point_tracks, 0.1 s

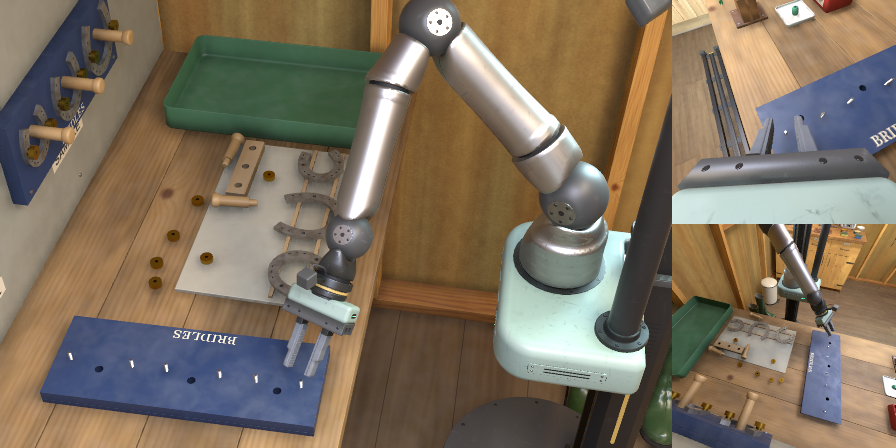R -57 227 1628, -35 93 6, -86 -35 37, 29. Base. Camera 1373, 0 -72 -69
0: (325.6, 294.3, 1.620)
1: (312.5, 369.2, 1.619)
2: (286.9, 357.0, 1.637)
base: (0.000, 0.000, 0.000)

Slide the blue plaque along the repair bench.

0: (325.4, 301.1, 1.632)
1: (312.4, 375.5, 1.630)
2: (287.0, 363.3, 1.649)
